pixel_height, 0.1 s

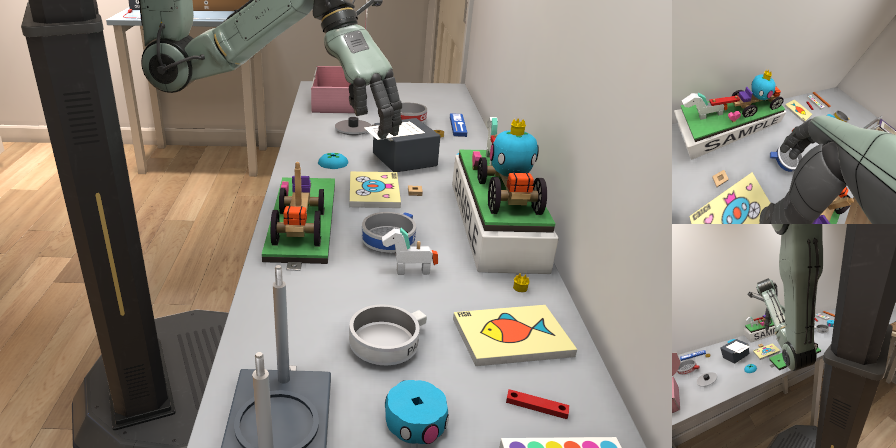R 72 378 1075, 11 99 13, 42 8 -90, 86, tips 19 4 149, 31 109 150, 8 109 150, -13 48 80. Base. Camera 558, 0 49 87, 100 0 0

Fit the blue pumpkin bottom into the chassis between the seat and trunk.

R392107184498485502501t500500500i500500500m500500500r500500499 B500500500
